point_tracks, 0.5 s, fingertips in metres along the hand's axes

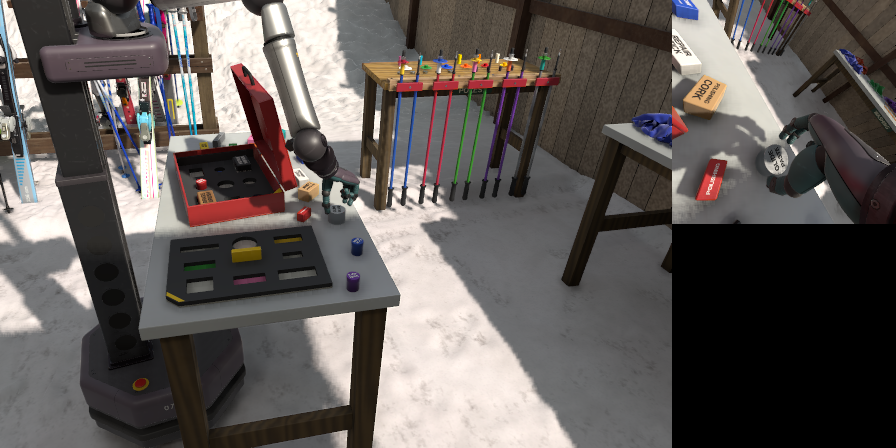R 5 -53 1307, -3 85 53, 71 -35 61, 59, tips 15 10 124, 24 84 126, 6 84 126, -10 40 66, -21 39 59. Base. Camera 1471, 3 -85 -52
0: (338.0, 162.7, 1.244)
1: (326.1, 208.4, 1.283)
2: (347.0, 198.7, 1.331)
3 thumb: (0.015, 0.010, 0.124)
4 index: (0.024, 0.084, 0.126)
5 middle: (0.006, 0.084, 0.126)
6 ring: (-0.010, 0.040, 0.066)
7 little: (-0.021, 0.039, 0.059)
base: (0.000, 0.000, 0.000)

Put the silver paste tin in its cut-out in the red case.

0: (337.7, 170.7, 1.256)
1: (325.8, 215.8, 1.295)
2: (346.6, 205.9, 1.343)
